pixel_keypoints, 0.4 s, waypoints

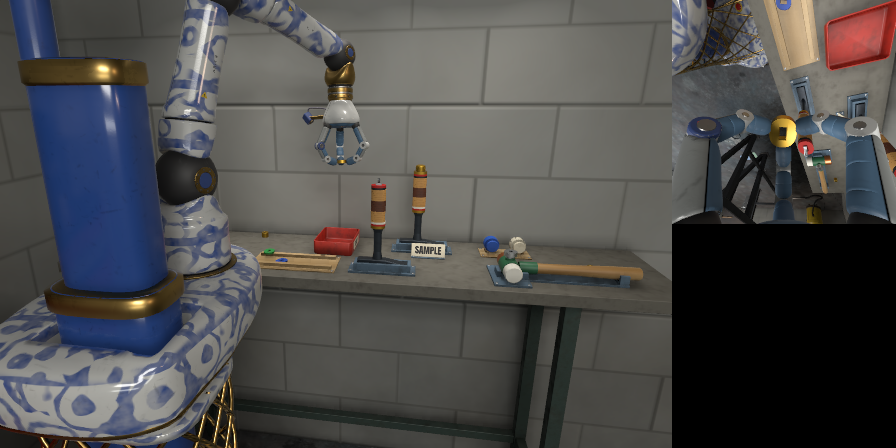R 14 -141 1057, 3 99 14, 83 -10 54, 27, tips 0 -23 132, 19 10 133, -18 10 132. Base. Camera 431, -1 -96 -28

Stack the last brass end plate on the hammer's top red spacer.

R533332484527410497535409495t500503498i497497498m502499499 B500500500
